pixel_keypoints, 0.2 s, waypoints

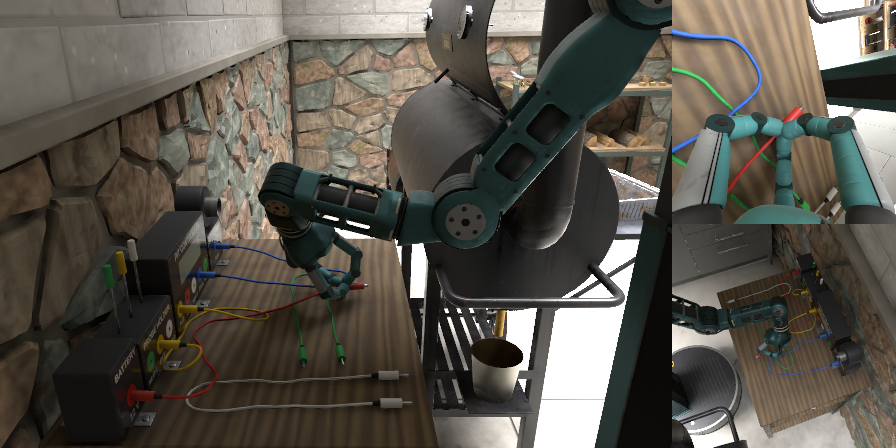R 21 112 931, 60 70 39, 56 -2 -83, 0, tips 0 -10 137, 4 3 134, -9 5 138. Base. Camera 1354, -2 -93 -37

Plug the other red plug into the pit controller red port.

R461497515500574500506577482t500520483i479488479m525486474 B500500500
